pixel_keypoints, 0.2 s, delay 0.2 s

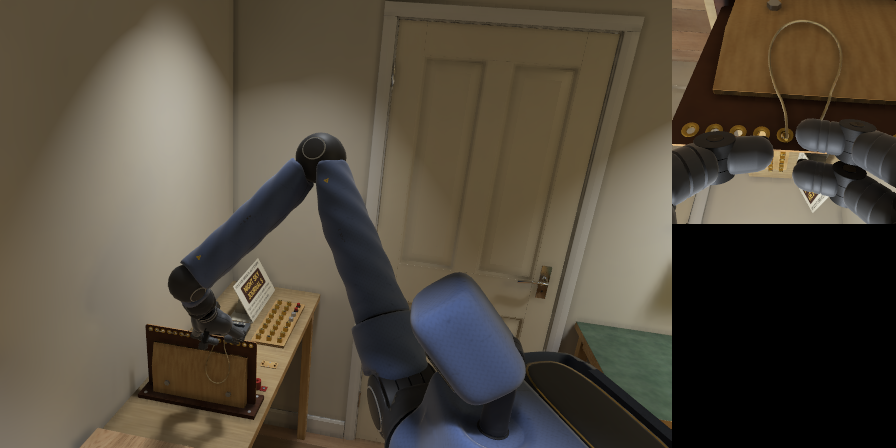R -331 337 1456, 5 56 83, -98 -13 14, 13, tips 0 -19 159, 15 17 160, -15 17 160. Base. Camera 1073, 7 -94 -33

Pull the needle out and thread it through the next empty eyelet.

R382623520391665504384663503t500500500i500500500m500500500 B500500500
